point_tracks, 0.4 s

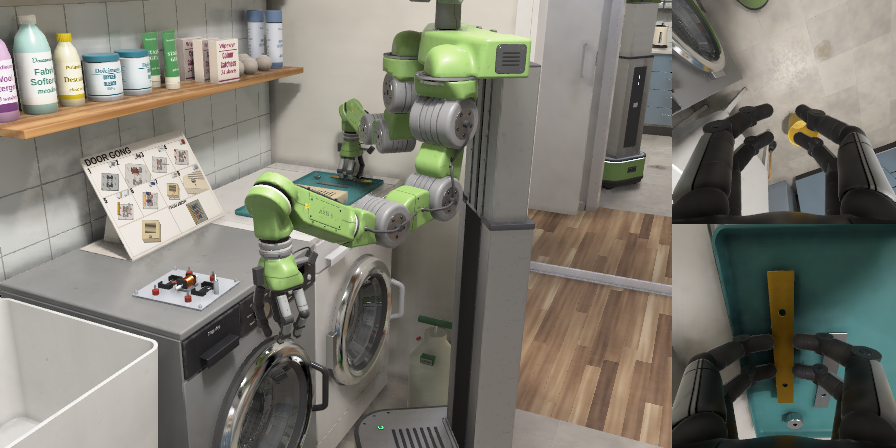R 55 -160 2544, 0 94 34, -45 30 -84, 16, tips 18 -17 130, 18 16 130, -18 16 130, -18 -16 130. L -100 197 1293, 5 96 28, 63 18 -75, 24, tips 18 20 147, 18 -20 147, -18 -20 146, -18 20 146. Base. Camera 1573, 0 -94 -34
0: (350.5, 147.1, 2.504)
1: (352.3, 178.0, 2.559)
2: (348.0, 180.5, 2.529)
3: (0.018, -0.017, 0.130)
4: (0.018, 0.016, 0.130)
5: (-0.018, 0.016, 0.130)
6: (-0.018, -0.016, 0.130)
10: (276.3, 268.5, 1.259)
11: (288.1, 332.9, 1.276)
12: (274.5, 325.8, 1.309)
13: (0.018, 0.020, 0.147)
14: (0.018, -0.020, 0.147)
15: (-0.018, -0.020, 0.146)
16: (-0.018, 0.020, 0.146)
base: (0.000, 0.000, 0.000)

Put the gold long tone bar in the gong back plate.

0: (349.6, 141.8, 2.491)
1: (350.6, 173.5, 2.540)
2: (348.0, 175.0, 2.522)
3: (0.018, -0.012, 0.128)
4: (0.018, 0.007, 0.126)
5: (-0.018, 0.007, 0.126)
6: (-0.018, -0.007, 0.126)
10: (276.2, 268.7, 1.259)
11: (288.0, 333.0, 1.277)
12: (274.5, 326.0, 1.309)
15: (-0.018, -0.020, 0.147)
16: (-0.018, 0.020, 0.147)
